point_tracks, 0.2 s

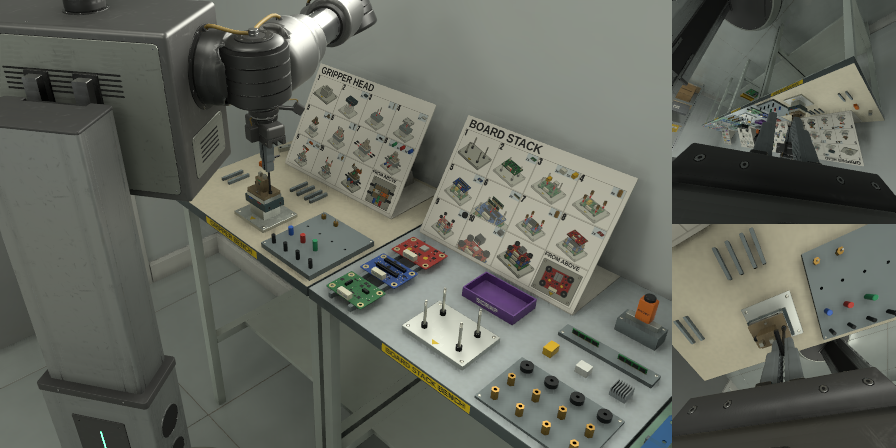R -163 -141 1615, 2 84 55, 56 44 -70, 4. L -589 -220 1581, 70 68 23, 24 -53 82, 22. Base. Camera 1774, -1 -84 -54
0: (263.3, 118.2, 1.549)
1: (264.6, 162.4, 1.623)
2: (269.5, 166.3, 1.606)
10: (44.1, 92.7, 1.553)
11: (89.5, 126.0, 1.598)
12: (79.9, 133.3, 1.564)
base: (0.000, 0.000, 0.000)

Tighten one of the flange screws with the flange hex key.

0: (263.0, 119.6, 1.550)
1: (265.3, 163.9, 1.623)
2: (268.3, 167.3, 1.608)
